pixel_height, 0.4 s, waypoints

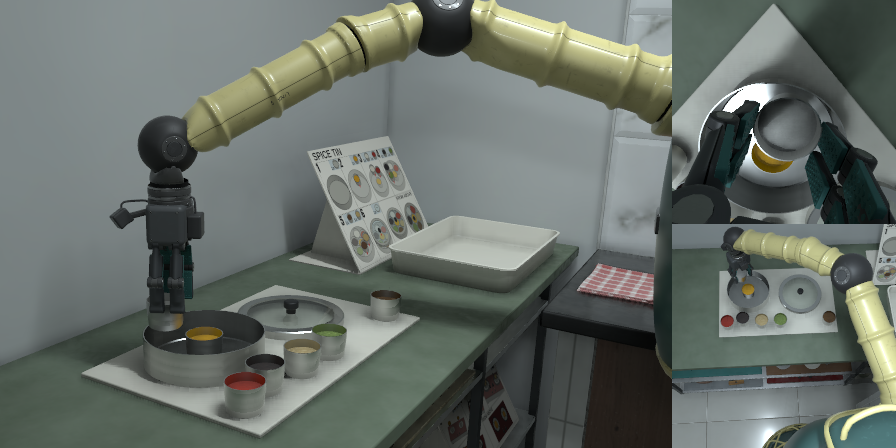R -238 381 1079, 1 100 0, 0 0 100, 56. Base. Camera 498, 1 23 97, 100 -4 0

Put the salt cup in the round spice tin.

R171303103500500500495 B500500500
